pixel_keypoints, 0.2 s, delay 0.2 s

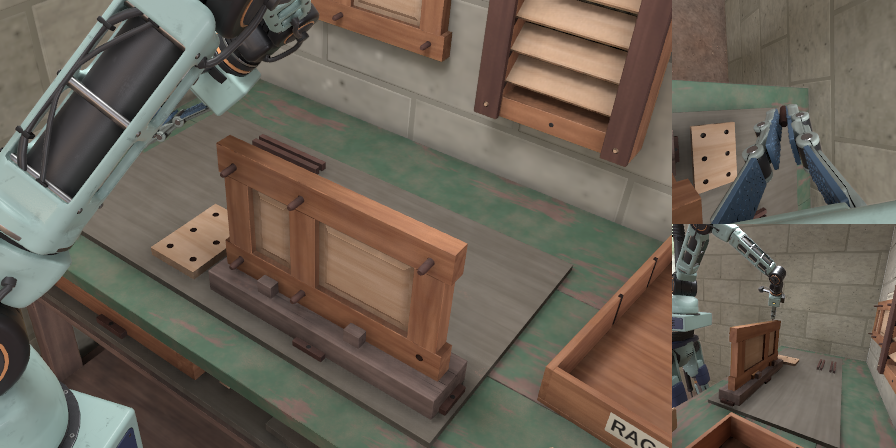R -262 -130 1088, -71 45 54, -65 -71 -27, 9. Base. Camera 878, 2 -78 -62

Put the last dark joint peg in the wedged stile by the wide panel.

R377327459313377457306356459
